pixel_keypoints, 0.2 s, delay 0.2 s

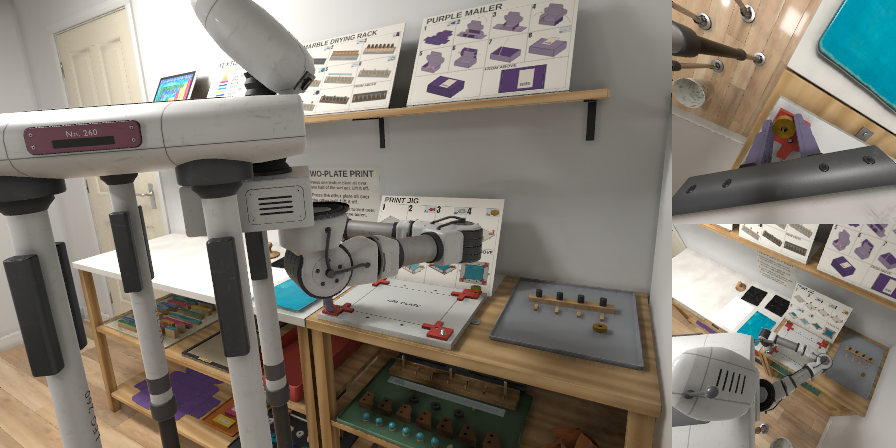R -22 223 1164, 7 97 23, -17 -22 96, 29. Base. Camera 1326, -7 -97 -23

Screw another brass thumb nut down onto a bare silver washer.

R488557501490625495494610507 B500500500
